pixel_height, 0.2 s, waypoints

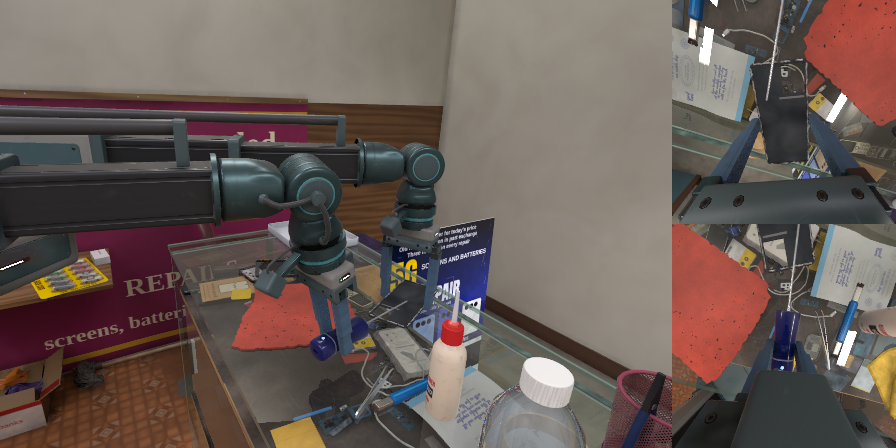R 10 328 469, 16 97 18, 67 2 -74, 30. L 137 335 615, 0 100 -1, -85 0 53, 72. Camera 378, 1 31 95, 100 -3 0

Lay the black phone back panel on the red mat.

R321339052502488499493 L390294043500518500495
